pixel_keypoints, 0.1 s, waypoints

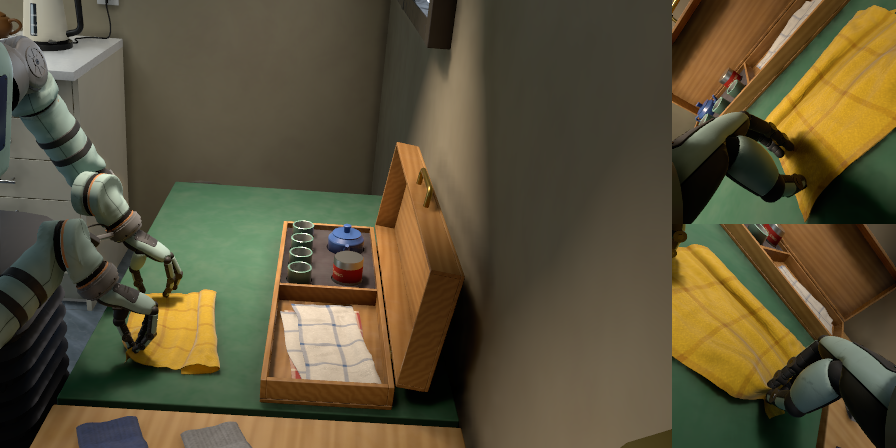R -314 190 1192, -6 92 40, 99 2 10, 0, tips 12 28 104, 18 38 104, 3 36 104. L -332 119 1369, -9 92 39, -99 -4 -13, 32, tips 12 -18 104, 19 -60 106, 3 -63 105. Base. Camera 1483, 8 -91 -40

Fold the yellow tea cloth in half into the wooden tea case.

R300576500t502516494i497489494m502495497 L315510500301599501332600501t500503500i499497500m500499500 B500499500
